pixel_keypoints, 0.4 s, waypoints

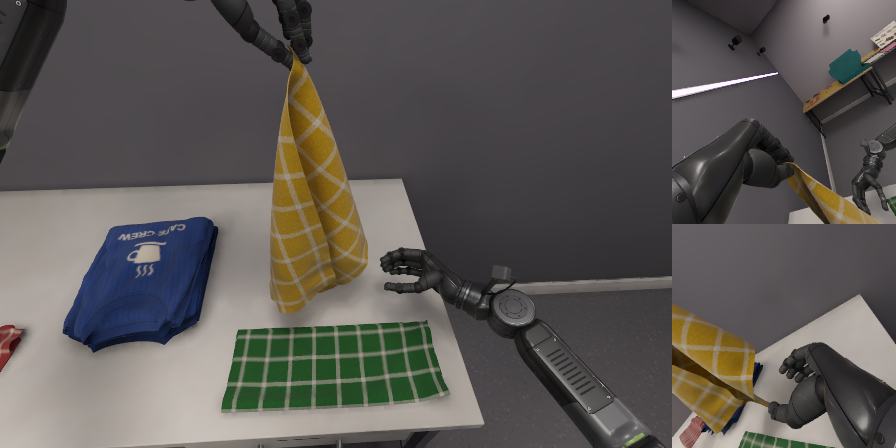R 107 99 623, -98 14 11, -2 -71 71, 44, tips 15 17 124, 21 76 125, 4 76 125, -13 77 122, -28 79 109. L -43 -193 349, 52 51 69, -82 52 23, 0, tips 14 -37 125, 20 -51 126, 4 -48 126, -12 -47 122, -27 -49 109. Base. Head -3 45. Camera 1485, 0 -71 -70

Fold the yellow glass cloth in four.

R612561499554590503549555496t500500500i500500500m500500500r500500500l500500500 L379101522453254495467237488t504477491i499512496m500507497r500499500l500500500 B500500500
